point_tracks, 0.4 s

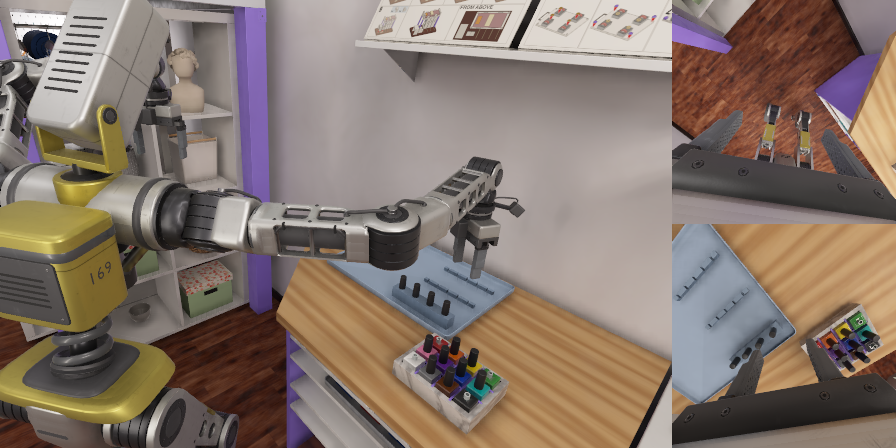R 288 90 862, -1 90 43, 26 41 -87, 60. L -453 -189 1019, -5 90 43, 98 13 -16, 110. Base. Camera 628, 5 -90 -43
0: (474.4, 213.9, 0.811)
1: (455.9, 254.9, 0.897)
2: (475.9, 273.3, 0.827)
10: (154.1, 102.8, 0.967)
11: (183.8, 152.9, 1.009)
12: (138.5, 147.8, 1.029)
base: (0.000, 0.000, 0.000)

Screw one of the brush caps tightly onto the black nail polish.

0: (465.5, 217.6, 0.840)
1: (445.7, 256.5, 0.926)
2: (465.5, 274.7, 0.858)
10: (154.0, 102.7, 0.967)
11: (183.8, 152.8, 1.008)
12: (138.5, 147.7, 1.029)
